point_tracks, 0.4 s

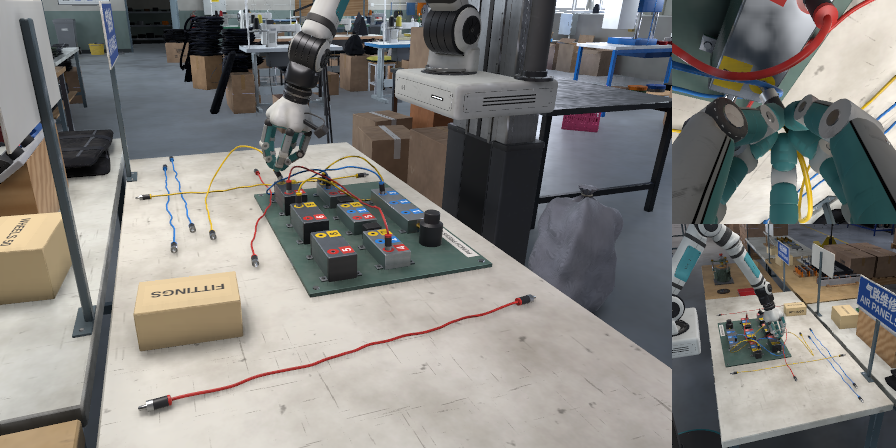R -133 -139 1186, -31 86 41, -94 -33 -1, 6, tips 0 -12 147, 12 -4 147, 7 8 147, -6 9 147, -12 -4 148. Base. Camera 437, 0 -92 -39
0: (290.8, 111.4, 1.137)
1: (281.7, 163.6, 1.186)
2: (270.8, 159.7, 1.186)
3: (0.000, -0.012, 0.147)
4: (0.012, -0.004, 0.147)
5: (0.007, 0.008, 0.147)
6: (-0.006, 0.009, 0.147)
7: (-0.012, -0.004, 0.148)
base: (0.000, 0.000, 0.000)

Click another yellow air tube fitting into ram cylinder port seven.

0: (289.5, 113.6, 1.142)
1: (279.2, 165.1, 1.191)
2: (270.9, 162.2, 1.191)
3: (0.000, -0.010, 0.147)
4: (0.010, -0.003, 0.146)
5: (-0.002, 0.006, 0.143)
6: (0.002, 0.005, 0.142)
7: (-0.010, -0.004, 0.147)
